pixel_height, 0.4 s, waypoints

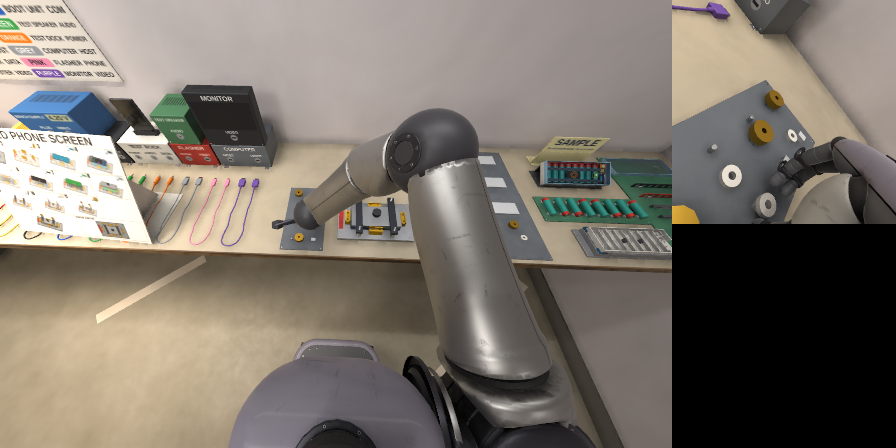R -66 575 373, 0 100 0, 4 0 100, 30, tips 13 18 104, 20 60 106, 5 61 105, -8 34 56. Base. Head 2 58. Camera 597, 0 85 53, 100 0 0

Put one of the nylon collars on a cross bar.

R314221016500500500486t500507500i500491499m501493500r500500499 B500500500
